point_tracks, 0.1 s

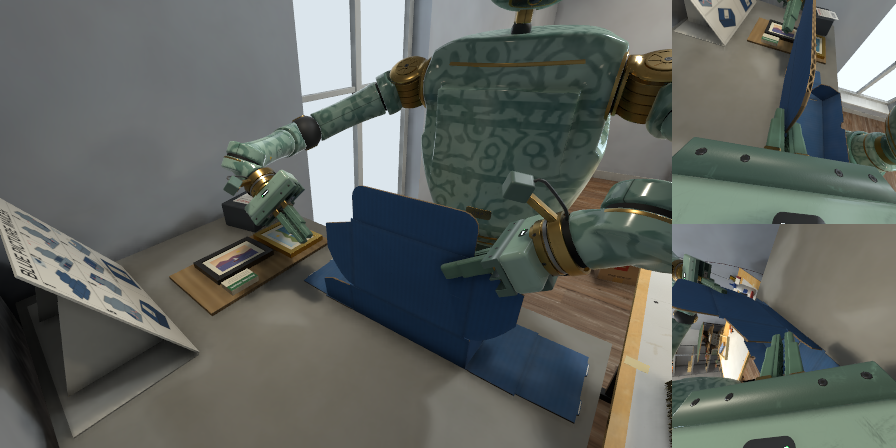R -62 21 628, 62 73 -28, -71 68 20, 5. L 165 62 461, -59 29 76, 64 -40 65, 3. Base. Camera 474, -5 -88 -48
0: (266.7, 189.7, 0.661)
1: (306.8, 229.5, 0.625)
2: (297.8, 238.3, 0.630)
10: (544.3, 247.3, 0.371)
11: (455.9, 263.1, 0.469)
12: (449.3, 271.0, 0.454)
base: (0.000, 0.000, 0.000)

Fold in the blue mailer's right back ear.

0: (267.4, 198.9, 0.675)
1: (306.1, 238.2, 0.636)
2: (297.4, 247.6, 0.645)
10: (543.1, 248.9, 0.372)
11: (455.0, 264.8, 0.470)
12: (449.2, 271.8, 0.457)
